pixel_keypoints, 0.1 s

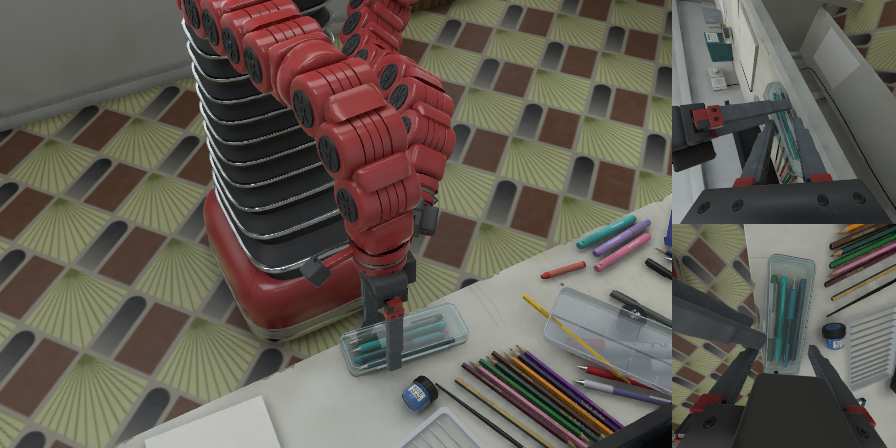R 60 148 827, 7 78 62, 31 58 -76, 72. L 76 102 858, -20 96 -19, 12 22 97, 28. Camera 757, 0 -65 -76

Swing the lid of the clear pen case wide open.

R544572505533635504558710504 L570494500
